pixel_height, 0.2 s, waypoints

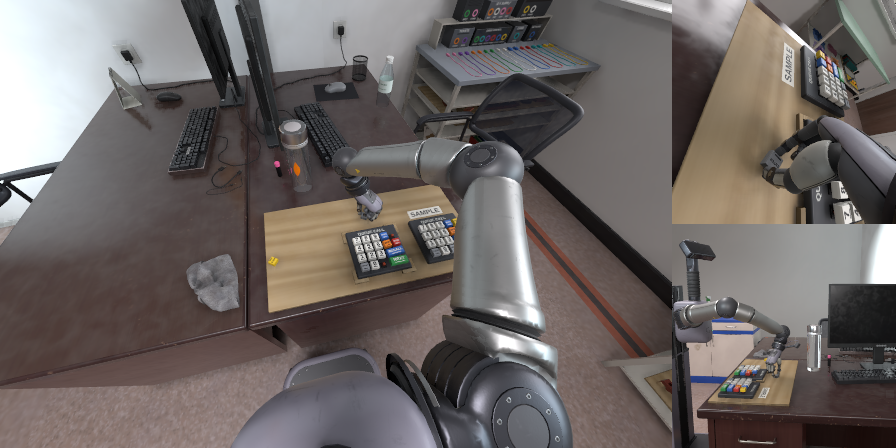R 90 547 418, -16 98 7, 91 17 -37, 9, tips 12 23 105, 13 53 106, 6 37 63, -8 34 55. Base. Camera 573, 0 82 57, 100 0 0

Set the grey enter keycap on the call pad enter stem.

R364214024500500500491t500501499i501496498m500500500r499500500 B500500500
